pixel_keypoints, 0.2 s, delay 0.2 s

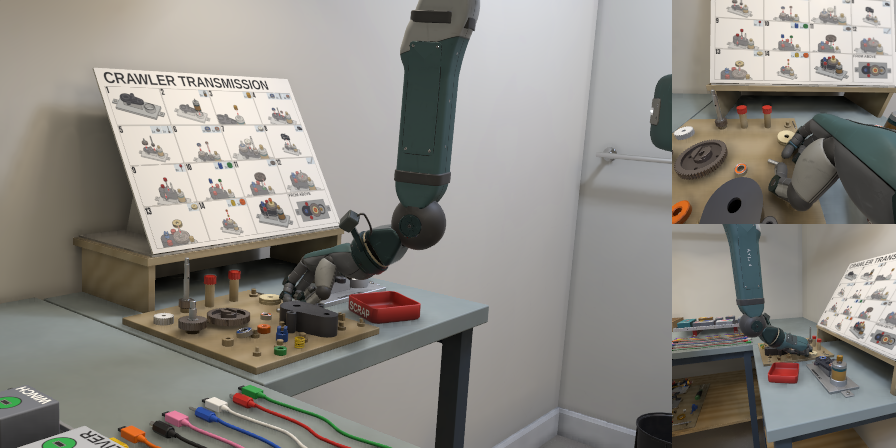R -71 128 1167, -61 78 -13, -44 -20 88, 3, tips 18 34 106, 18 60 107, 7 43 74. Base. Camera 336, 5 -98 -17

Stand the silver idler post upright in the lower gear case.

R500535501454633502449627499t500502500i500498500m500500500 B500500500
